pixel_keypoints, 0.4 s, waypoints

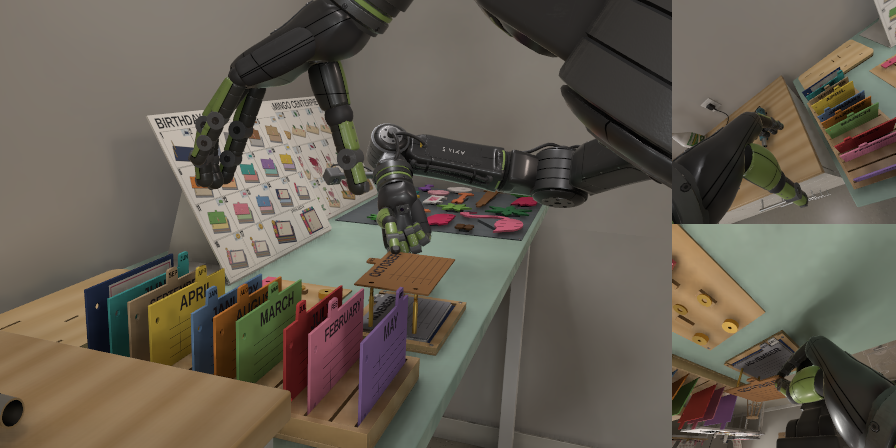R 90 42 1039, -5 38 -92, 24 90 36, 0, tips 15 41 123, 17 52 125, 7 45 63, -10 43 56, -22 42 51. L -40 -40 564, -2 97 23, 96 8 -27, 96, tips 15 12 123, 21 -106 124, 4 -106 125, -13 -107 122, -28 -104 102. Base. Camera 331, 2 -97 -23

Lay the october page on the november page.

R555514504556551504559568504t506523489i504476488m500500500r500500500l500500500 L451197500519433500386420500 B500500500
